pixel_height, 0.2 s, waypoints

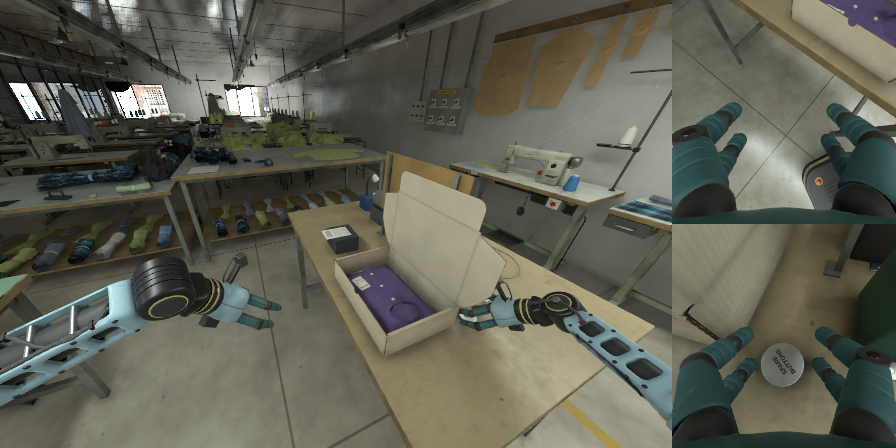R 398 549 472, -49 64 59, 77 0 64, 60, tips 19 -38 131, 19 39 131, -19 39 131, -19 -38 131. L -183 408 359, 29 79 54, 88 0 -47, 84, tips 19 50 131, 19 -50 131, -19 -50 131, -19 50 131. Base. Camera 581, 0 48 88, 100 0 0

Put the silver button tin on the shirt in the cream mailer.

R466310027500500500491t500505499i500492499m500493499r500508499 L255306173500500500501t500500500i500500500m500500500r500500499 B500500500
